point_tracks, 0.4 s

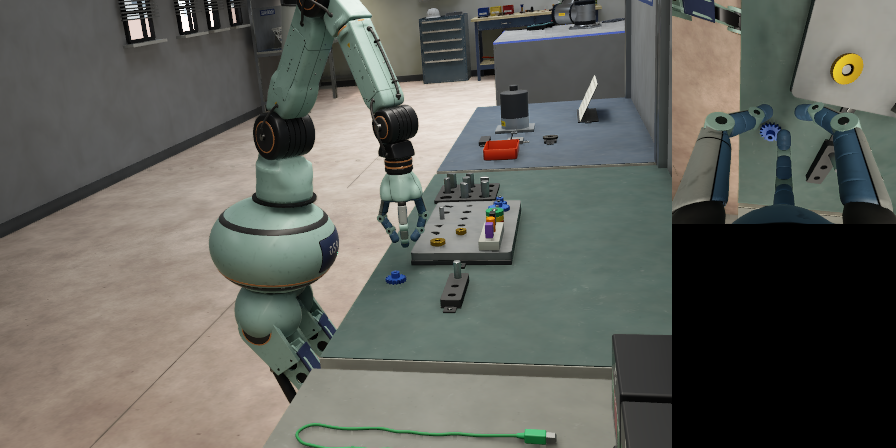R 151 30 1649, 11 95 30, 82 8 -56, 30, tips 0 -23 147, 20 11 146, -20 11 146. Base. Camera 572, -11 -95 -29
0: (399.4, 183.7, 1.613)
1: (394.0, 235.4, 1.663)
2: (413.9, 237.6, 1.635)
3: (0.000, -0.023, 0.147)
4: (0.020, 0.011, 0.146)
5: (-0.020, 0.011, 0.146)
base: (0.000, 0.000, 0.000)

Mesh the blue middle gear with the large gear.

0: (389.0, 200.8, 1.559)
1: (383.9, 253.7, 1.609)
2: (403.9, 256.5, 1.580)
5: (-0.020, 0.012, 0.146)
